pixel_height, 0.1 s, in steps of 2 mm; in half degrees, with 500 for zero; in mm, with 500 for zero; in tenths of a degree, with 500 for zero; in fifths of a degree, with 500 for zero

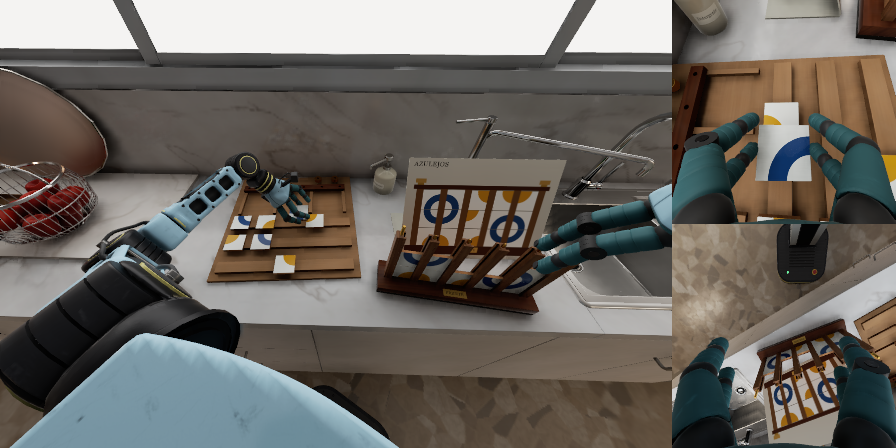R 306 225 117, 0 100 0, -85 0 52, 112, tips 19 -66 131, 19 66 131, -19 66 131, -19 -66 131. L -108 516 513, 60 79 9, 4 9 -100, 50, tips 18 33 131, 19 -33 131, -19 -36 131, -19 36 131. Base. Head 32 49. Camera 1531, 0 75 66, 100 0 0

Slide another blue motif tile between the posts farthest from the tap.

R618279653500500500500i500500500m500500500 L321200532518499503501t500500500i500500500m500513498r500488498 B500500500
